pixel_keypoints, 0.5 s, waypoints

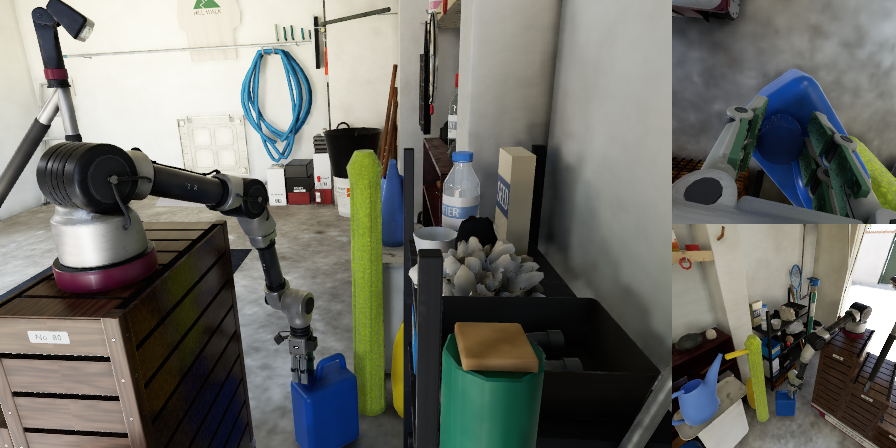R -104 475 1459, 4 95 30, 30 -29 91, 44. Camera 1208, -5 -95 -31

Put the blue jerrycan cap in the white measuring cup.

R464673493470729498464715490
